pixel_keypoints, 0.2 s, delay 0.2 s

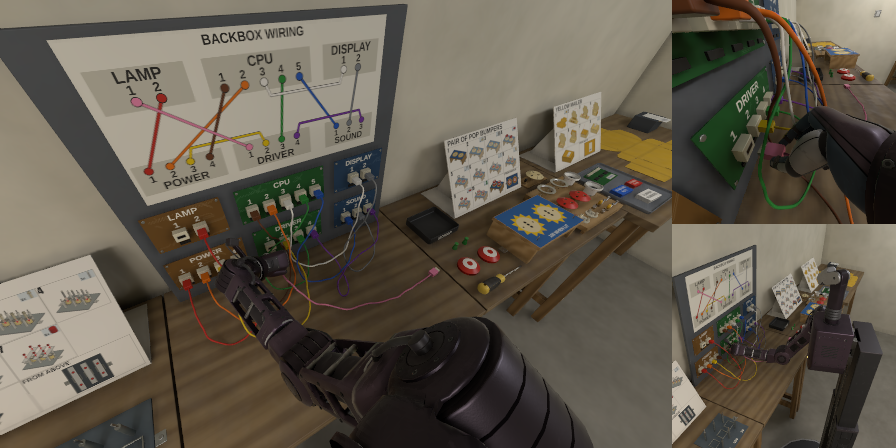R -177 97 786, -24 9 97, 94 -22 26, 7, tips 12 27 105, 13 55 106, 5 38 52, -9 36 47, -18 36 42. Base. Head -47 43. Camera 1578, 0 -73 -68

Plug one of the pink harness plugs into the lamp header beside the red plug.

R440551498436550500442549497t502511497i502488497m500500500r500500500l500500501 B500500500 E499500
